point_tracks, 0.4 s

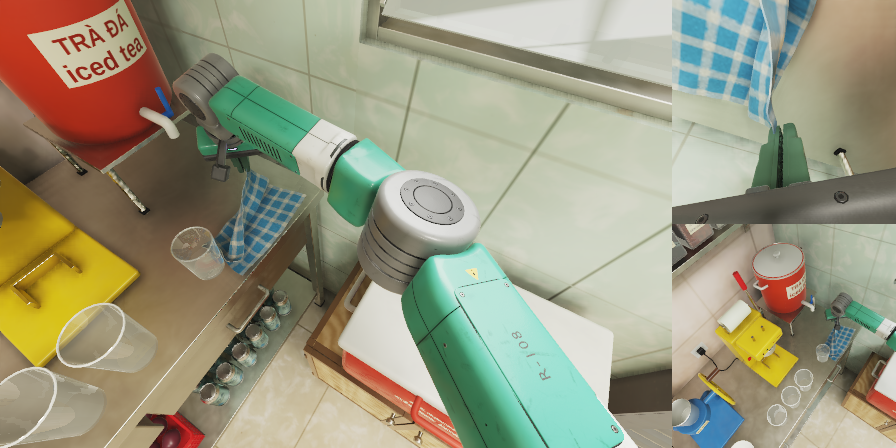R -197 -124 641, -9 30 95, -98 17 -14, 2. Base. Camera 1325, 0 -56 -83
0: (228.2, 131.9, 0.527)
1: (247.5, 164.1, 0.643)
2: (237.1, 165.5, 0.640)
base: (0.000, 0.000, 0.000)

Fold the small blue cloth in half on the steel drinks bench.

0: (267.7, 140.6, 0.545)
1: (284.3, 174.5, 0.656)
2: (275.4, 173.3, 0.658)
